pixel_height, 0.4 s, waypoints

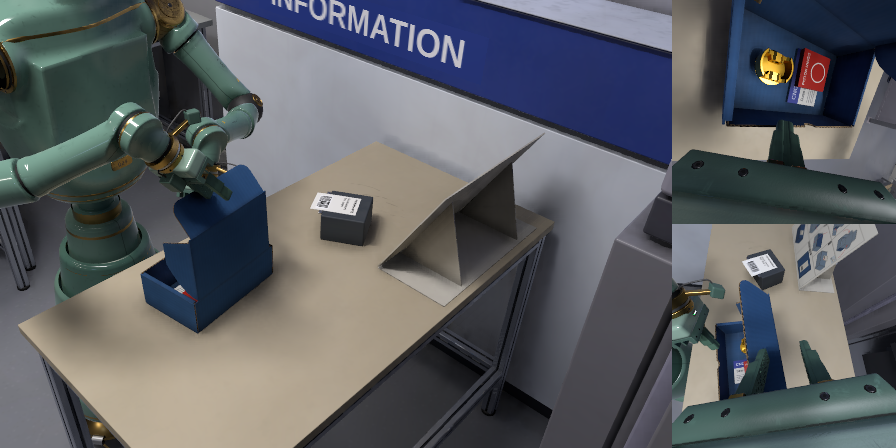R -206 667 1023, 55 78 31, 77 -32 -55, 43. L -282 867 1173, -8 88 -47, -55 -44 -71, 0. Base. Camera 961, 2 58 81, 100 -3 0

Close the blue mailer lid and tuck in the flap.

R204204253504500505503 L198231088501500500500 B500500500
